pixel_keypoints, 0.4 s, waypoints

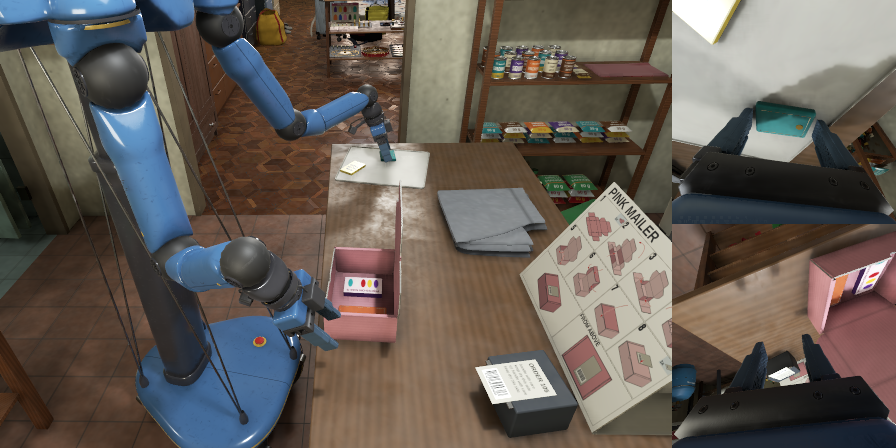R -11 187 838, 56 58 59, 8 -74 66, 50. L 184 -260 1704, 36 77 52, 2 -56 83, 84. Base. Camera 1571, -2 -83 -56

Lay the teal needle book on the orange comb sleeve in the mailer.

L539348500549384497550401503 B500500500
